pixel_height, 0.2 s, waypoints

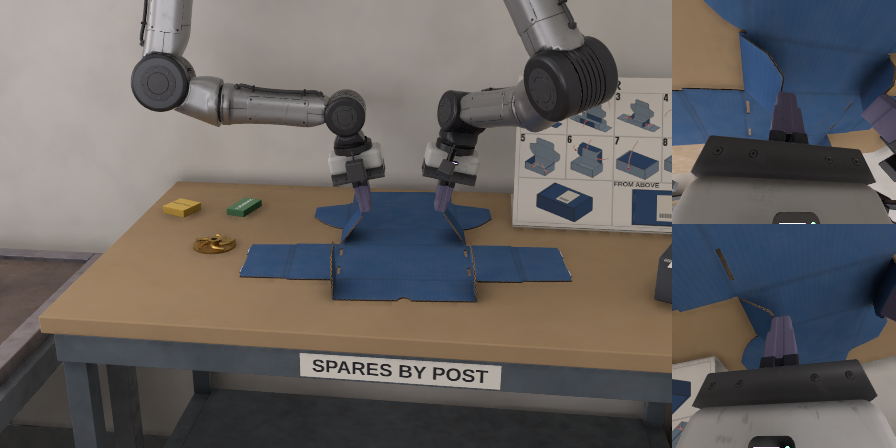R 185 545 1520, -20 98 1, -98 -20 5, 0. L 46 547 1528, 20 98 -1, 98 -20 -7, 0. Base. Camera 622, -1 36 93, 100 1 0

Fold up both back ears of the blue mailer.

R437193102501477486540 L361193104503519515540 B500500500
